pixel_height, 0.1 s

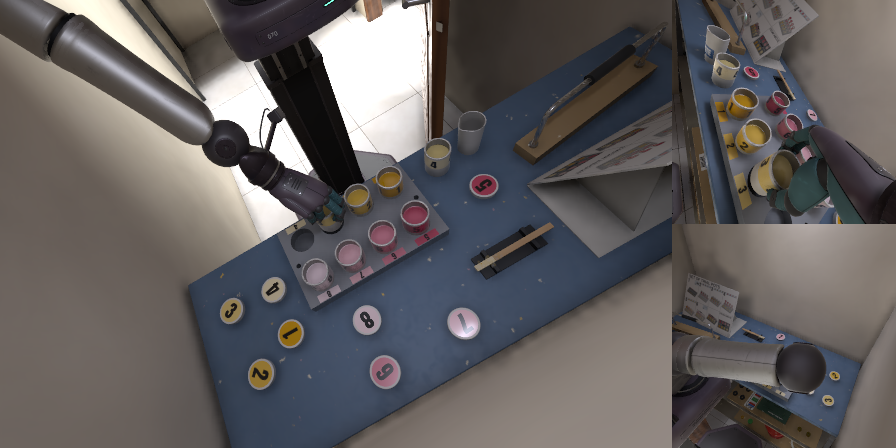R -179 594 316, 0 100 -1, 91 0 -41, 47, tips 15 15 124, 24 77 126, 6 77 125, -10 42 56, -22 42 51. Base. Camera 697, -23 88 41, 97 25 0

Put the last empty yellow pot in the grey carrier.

R323209102500501500485t502529494i498484497m501486497r500500500l501499501 B500500500
